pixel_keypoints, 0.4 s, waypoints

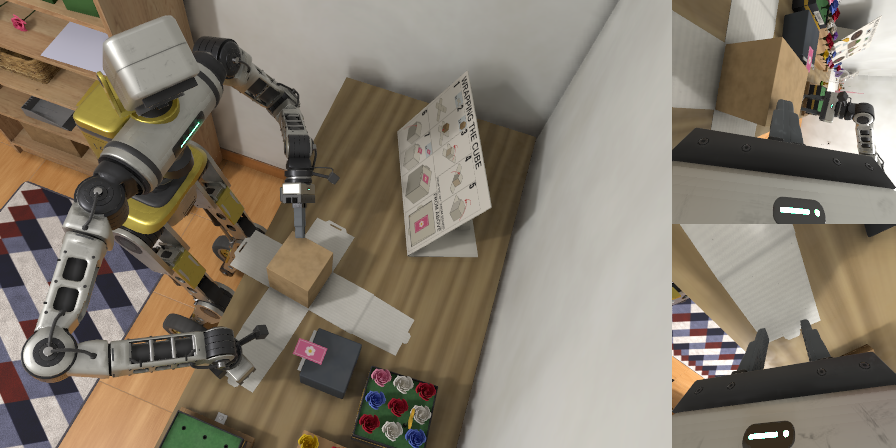R -227 327 1224, 0 43 90, 73 62 -30, 46. L -87 22 1298, 2 100 3, -26 4 -97, 0. Base. Camera 1290, 4 -48 -88

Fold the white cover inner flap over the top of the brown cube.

R388710513383721504406744509 L462442507462516507465515507
